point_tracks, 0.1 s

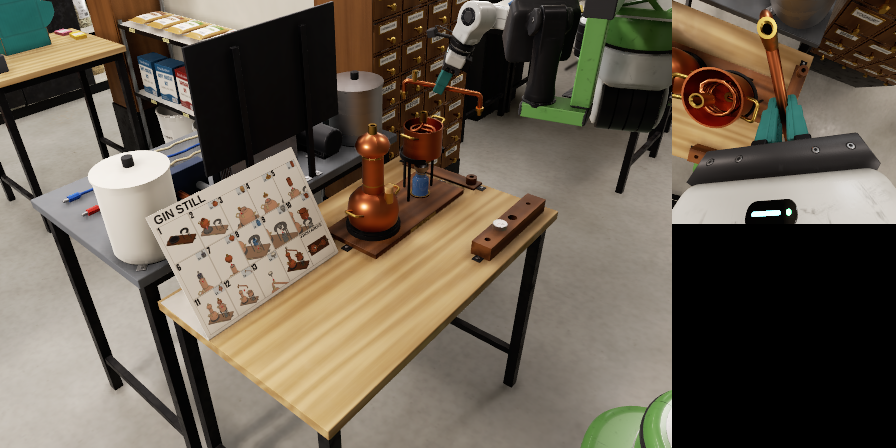R 297 -393 1670, -32 68 66, 22 -63 75, 13. Base. Camera 921, -4 -83 -56
0: (457.5, 49.9, 1.590)
1: (437.8, 89.0, 1.657)
2: (438.7, 83.8, 1.682)
base: (0.000, 0.000, 0.000)

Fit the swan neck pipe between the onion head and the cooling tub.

0: (456.3, 38.0, 1.566)
1: (436.6, 78.3, 1.631)
2: (435.9, 75.1, 1.647)
